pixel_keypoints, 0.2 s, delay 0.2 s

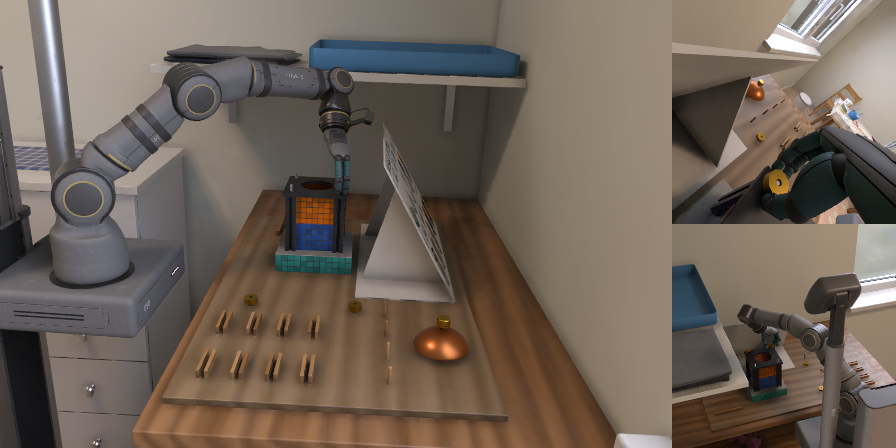R 9 -77 1241, -3 94 34, 5 34 -94, 21, tips 11 21 104, 20 55 105, 6 55 105. Base. Camera 1344, 3 -94 -34

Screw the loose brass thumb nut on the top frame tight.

R506356500495438498513447502t501495500i500505500m500506499 B500500500
